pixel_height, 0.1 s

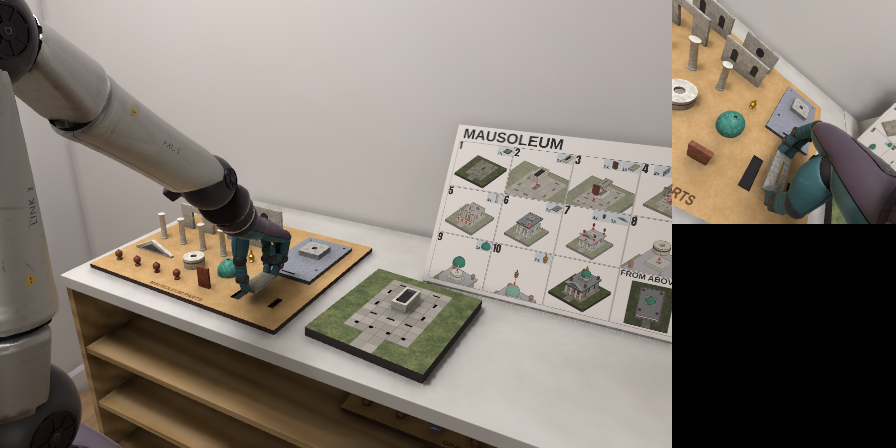R -131 441 794, 0 100 0, 51 0 86, 53, tips 15 12 124, 23 79 126, 7 79 125, -9 41 58, -21 40 53. Base. Camera 486, 0 40 92, 100 0 0

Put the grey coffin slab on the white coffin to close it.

R296278047500502500485t500512499i499494499m500495499r500500499l500501499 B500500500
